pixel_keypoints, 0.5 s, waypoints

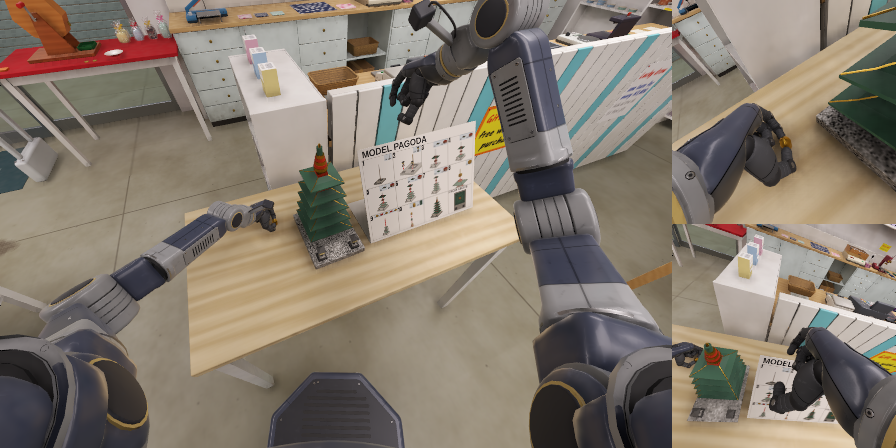R 128 -239 534, -33 61 72, -13 -78 61, 30, tips 16 16 107, 16 79 107, 7 43 74, -10 40 66, -21 39 60. L -214 -1 854, 34 54 77, 13 78 -61, 5, tips 19 -31 107, 18 -59 109, 7 -44 69, -10 -40 61, -21 -40 55. Base. Camera 680, 0 -61 -79

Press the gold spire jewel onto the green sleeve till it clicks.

R590245500t499500499i500500500m500500500r500500499l501500500 L421441394443481409443476403t500494496i502511494m500500495r500500497l500499496 B500500500
